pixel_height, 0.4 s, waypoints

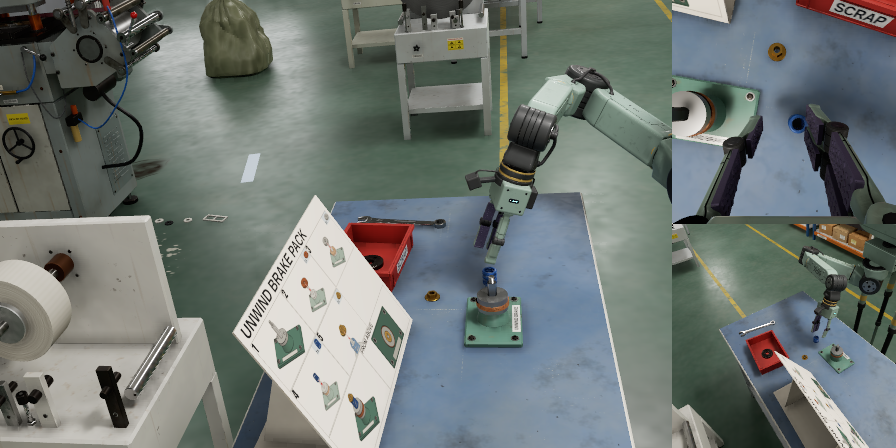R 198 738 1319, -34 94 2, 2 -1 100, 46. Base. Camera 830, -6 44 90, 99 13 0

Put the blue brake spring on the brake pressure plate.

R489251069499507507500 B500500500
